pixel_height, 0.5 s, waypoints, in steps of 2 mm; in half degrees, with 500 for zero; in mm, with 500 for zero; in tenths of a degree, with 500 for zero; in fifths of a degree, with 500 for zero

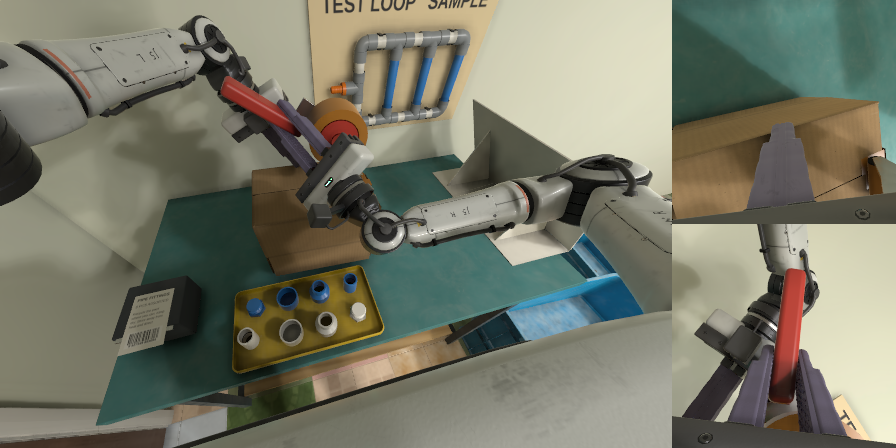R -92 174 386, -62 -36 70, 60 -79 13, 22. L -98 321 473, 42 89 15, 88 -45 18, 0. Base. Head -14 50. Camera 1339, 0 77 64, 100 0 0

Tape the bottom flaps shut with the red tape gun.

R233142563504501476478 L295163504500500501501 B500500500
